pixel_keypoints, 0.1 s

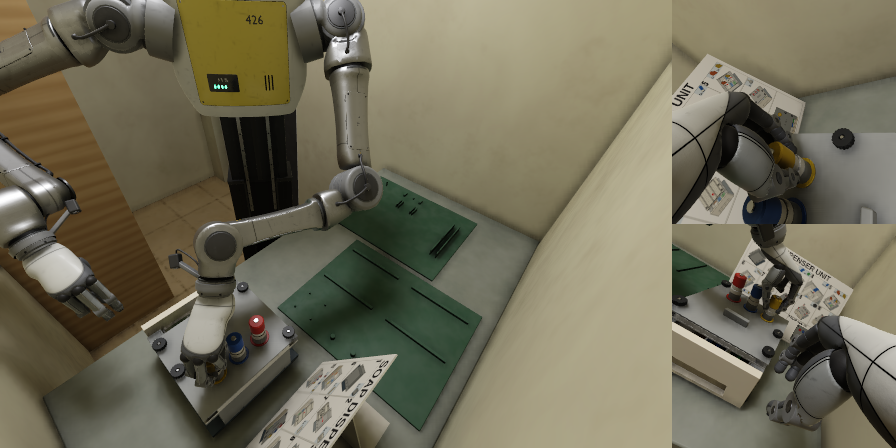R -459 159 626, 16 73 66, 75 34 -57, 33, tips 15 26 134, 25 76 135, 6 75 135, -11 43 71. L -231 260 578, -3 78 62, 6 -62 78, 17, tips 16 -34 134, 26 -65 135, 7 -68 136, -11 -46 60. Base. Camera 752, 6 -74 -67

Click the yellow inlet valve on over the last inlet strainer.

R229559500t500500500i500500500r500501500 L358651496377698488373715506t500496499i500502500m500502499r500500500 B500500500
